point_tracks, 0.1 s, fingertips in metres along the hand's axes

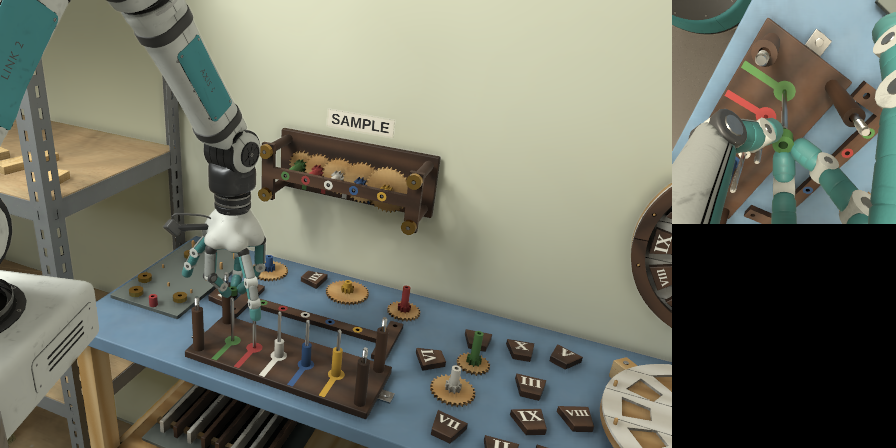R -179 109 1051, -6 91 42, 67 -27 69, 12, tips 0 -15 146, 93 -30 143, 8 11 146, -7 10 146, -93 -30 143. Base. Camera 688, 6 -90 -43
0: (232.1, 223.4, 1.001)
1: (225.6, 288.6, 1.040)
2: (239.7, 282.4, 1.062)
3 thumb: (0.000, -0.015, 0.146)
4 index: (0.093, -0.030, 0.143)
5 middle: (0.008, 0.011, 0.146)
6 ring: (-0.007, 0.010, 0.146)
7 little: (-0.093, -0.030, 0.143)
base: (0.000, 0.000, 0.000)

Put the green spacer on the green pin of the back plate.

0: (231.7, 225.4, 1.003)
1: (227.9, 289.2, 1.046)
2: (236.8, 285.2, 1.060)
3 thumb: (0.000, -0.010, 0.144)
4 index: (0.093, -0.030, 0.144)
5 middle: (0.005, 0.007, 0.144)
6 ring: (-0.005, 0.007, 0.144)
7 little: (-0.093, -0.031, 0.143)
